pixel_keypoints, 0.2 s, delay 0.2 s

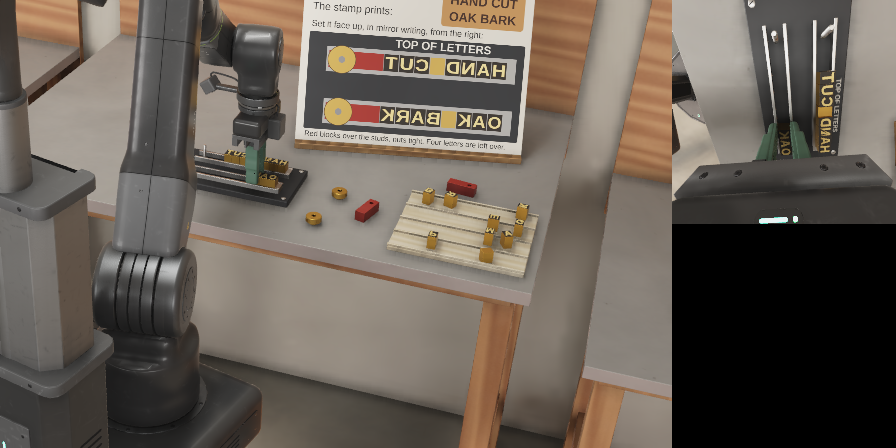R -137 -86 1895, -7 85 51, 27 -48 83, 17. Camera 1800, 7 -85 -52

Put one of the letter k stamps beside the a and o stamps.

R421326500414432497424411503
